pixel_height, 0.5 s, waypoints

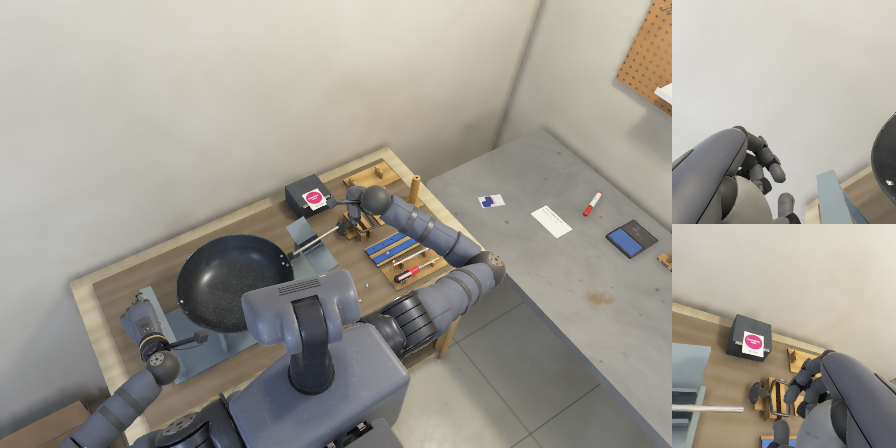R 63 1196 977, -11 99 2, -14 -3 99, 9, tips 18 30 106, 18 64 107, 7 44 74, -10 41 66, -21 39 60. L -446 1224 684, -34 77 55, 40 64 -65, 4, tips 18 -33 106, 18 -61 107, 7 -43 74, -10 -40 66, -21 -39 60. Base. Camera 1478, 1 78 62, 100 -2 0

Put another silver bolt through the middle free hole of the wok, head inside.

R393213170499509492501t500500500i500500500m500500499r500500499l500500500 L145311254500500500499t500500500i500500500m500500499r500500499l500500500
